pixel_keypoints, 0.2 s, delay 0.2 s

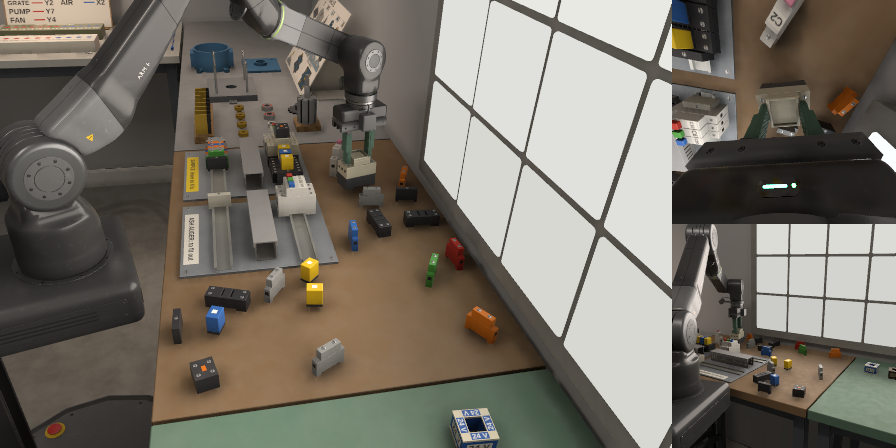R 48 -154 1275, -3 84 53, 89 -22 40, 42. Base. Camera 1494, 3 -84 -54

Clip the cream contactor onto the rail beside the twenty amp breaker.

R506292434493376440515372435 B500500500
